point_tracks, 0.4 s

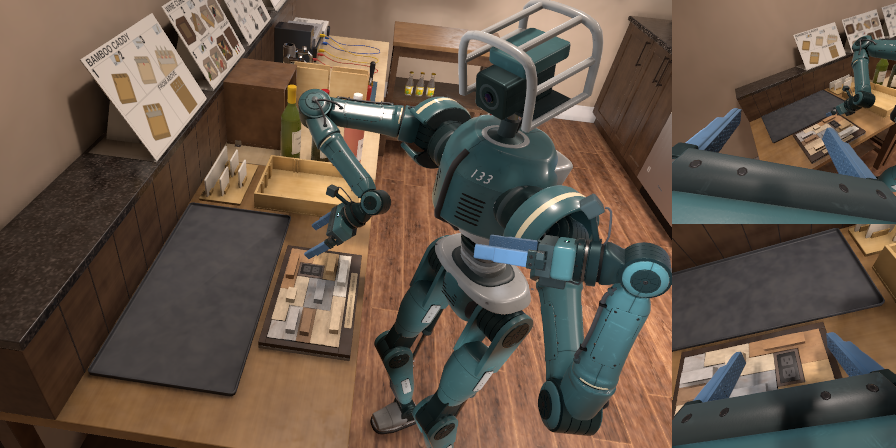R -60 41 1319, -76 45 47, 12 -61 78, 110. L 243 35 777, -88 -13 45, 46 -9 88, 110. Base. Camera 982, 8 -79 -61
0: (347.3, 217.7, 1.262)
1: (308.7, 254.3, 1.268)
2: (316.3, 223.3, 1.370)
10: (573.6, 258.3, 0.724)
11: (496.7, 240.5, 0.835)
12: (481.3, 251.5, 0.720)
base: (0.000, 0.000, 0.000)

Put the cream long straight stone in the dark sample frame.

done
